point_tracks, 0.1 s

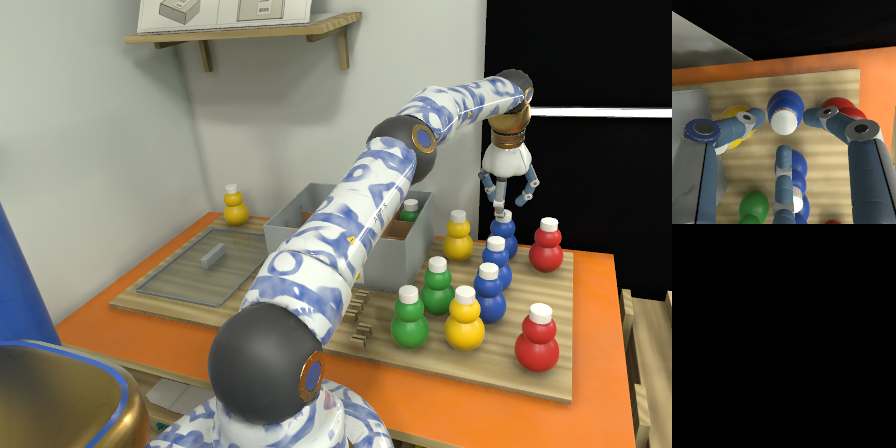R 349 -45 1050, 17 75 64, 55 47 -69, 44, tips 0 -30 147, 26 15 147, -26 15 147. Base. Camera 617, -9 -89 -45
0: (506.1, 152.8, 0.973)
1: (491.7, 194.7, 1.072)
2: (515.8, 208.3, 1.028)
3: (0.000, -0.030, 0.147)
4: (0.026, 0.015, 0.147)
5: (-0.026, 0.015, 0.147)
base: (0.000, 0.000, 0.000)

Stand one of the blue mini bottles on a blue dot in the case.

0: (505.7, 158.3, 0.979)
1: (492.9, 200.4, 1.075)
2: (514.0, 212.4, 1.036)
3: (0.000, -0.024, 0.147)
4: (0.022, 0.012, 0.147)
5: (-0.021, 0.012, 0.147)
